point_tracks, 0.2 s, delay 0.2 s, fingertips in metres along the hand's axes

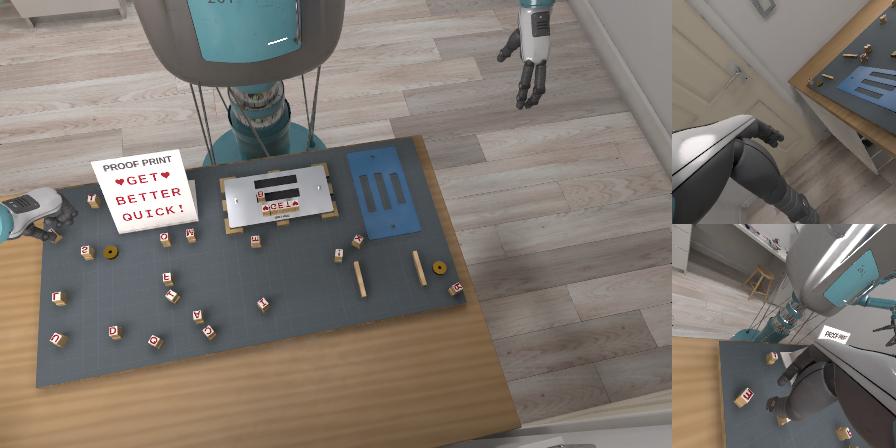R -493 6 857, -7 43 90, 60 -70 38, 11, tips 15 28 125, 15 65 126, 6 43 74. L 343 -281 935, -5 43 90, -22 -89 41, 96, tips 15 12 123, 21 -106 124, 4 -106 125. Base. Camera 876, 5 -43 -90
0: (23.5, 194.1, 0.749)
1: (50.9, 232.5, 0.851)
2: (65.1, 220.3, 0.863)
3 thumb: (0.015, 0.028, 0.125)
4 index: (0.015, 0.065, 0.126)
5 middle: (0.006, 0.043, 0.074)
10: (538.5, 29.5, 0.827)
11: (501.0, 56.2, 0.959)
12: (523.0, 101.8, 0.911)
13 thumb: (0.015, 0.012, 0.123)
14 index: (0.021, -0.106, 0.124)
15 middle: (0.004, -0.106, 0.125)
base: (0.000, 0.000, 0.000)

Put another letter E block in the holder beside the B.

0: (5.4, 192.3, 0.760)
1: (35.3, 230.6, 0.863)
2: (50.3, 219.2, 0.874)
4 index: (0.015, 0.064, 0.126)
10: (538.5, 29.6, 0.827)
11: (501.1, 56.3, 0.959)
12: (523.0, 101.9, 0.911)
